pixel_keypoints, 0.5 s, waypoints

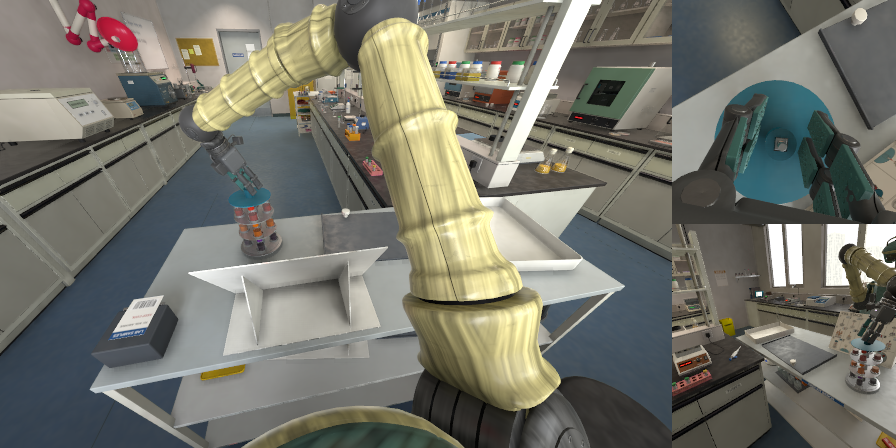R -293 -133 761, 25 54 80, 79 36 -49, 44. Base. Head -37 36. Camera 607, 0 -81 -59

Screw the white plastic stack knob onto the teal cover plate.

R411377510423419506435426508 B500500500
